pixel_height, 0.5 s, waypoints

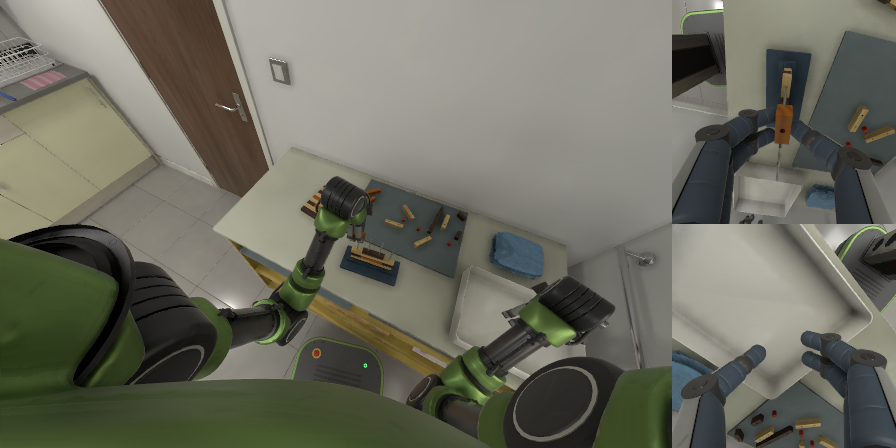R 498 645 127, 0 100 0, -93 0 -36, 35, tips 0 -27 146, 12 25 147, -12 25 147. L 73 593 353, 15 99 -9, 36 3 93, 12, tips 0 14 145, 12 -15 147, -12 -15 147. Base. Camera 801, 0 84 54, 100 0 0

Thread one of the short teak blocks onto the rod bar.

R518313156500500500500t500500500i500501500m500500500 L358236180501501504488t500497499i500504499m500503499 B500500500
